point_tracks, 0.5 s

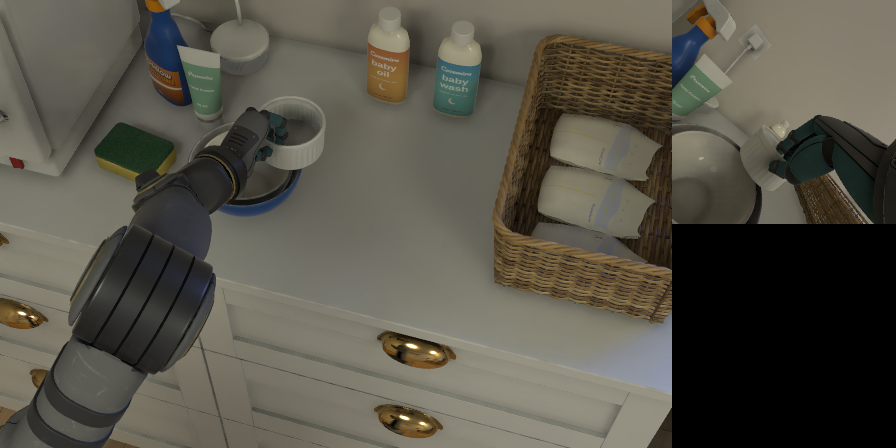R -82 -99 1159, 31 9 95, 41 -91 -5, 1, tips 13 31 104, 18 45 105, 3 44 105. Camera 998, -1 -60 -80
0: (228.1, 124.5, 1.046)
1: (265.1, 150.8, 1.160)
2: (272.1, 135.2, 1.159)
3: (0.013, 0.031, 0.104)
4: (0.018, 0.045, 0.105)
5: (0.003, 0.044, 0.105)

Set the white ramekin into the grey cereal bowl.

0: (176.8, 140.0, 1.045)
1: (219.4, 164.1, 1.159)
2: (225.9, 149.3, 1.158)
3: (0.014, 0.044, 0.099)
4: (0.017, 0.035, 0.101)
5: (0.004, 0.039, 0.102)
